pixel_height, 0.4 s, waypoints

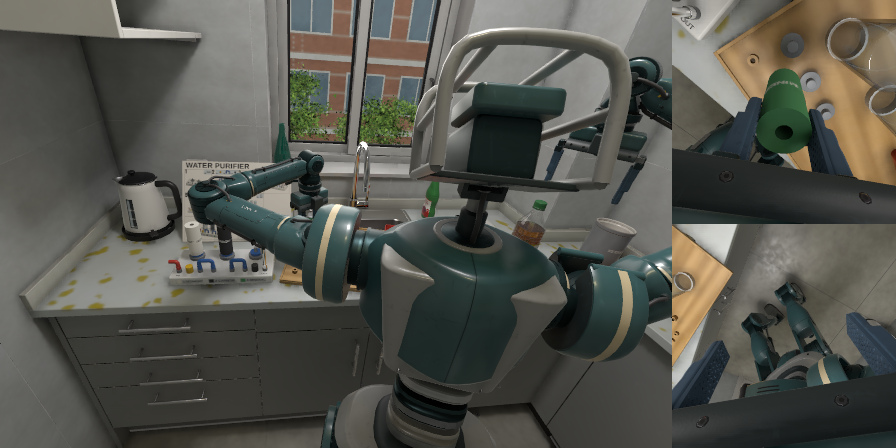R 522 227 603, 0 100 0, 74 0 -67, 110. L -51 510 862, 1 100 0, 73 0 68, 41. Base. Camera 686, 3 50 87, 100 -7 0

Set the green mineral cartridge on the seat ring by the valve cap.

R580187459 L264218183500500501489 B500500500
